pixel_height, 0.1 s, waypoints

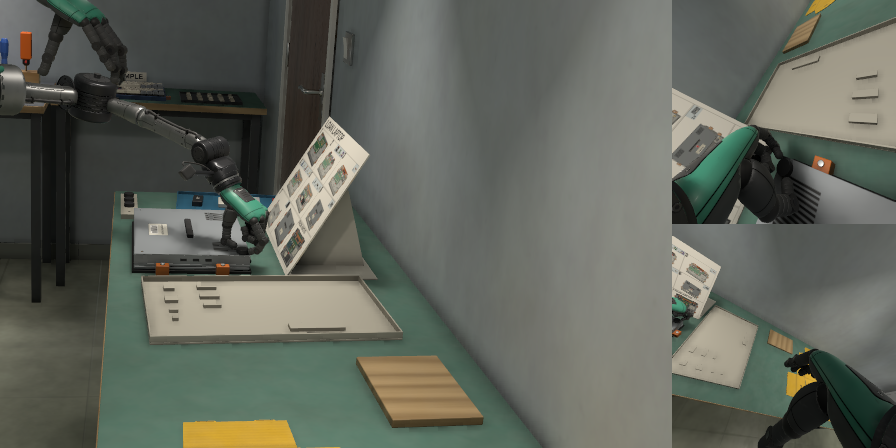R -373 216 1495, 0 100 0, 100 0 -6, 96, tips 15 -12 123, 21 106 124, 4 106 125, -13 107 122, -28 104 102. L -141 619 1900, 0 100 0, -87 0 49, 16, tips 17 -25 106, 17 -69 108, 7 -43 71, -10 -40 61, -22 -40 55. Base. Camera 658, 2 27 96, 100 -8 0

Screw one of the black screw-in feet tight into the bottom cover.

R080070443500500500500 L241252039500416500501i499500500m500499504r500500503l501501505 B500500500
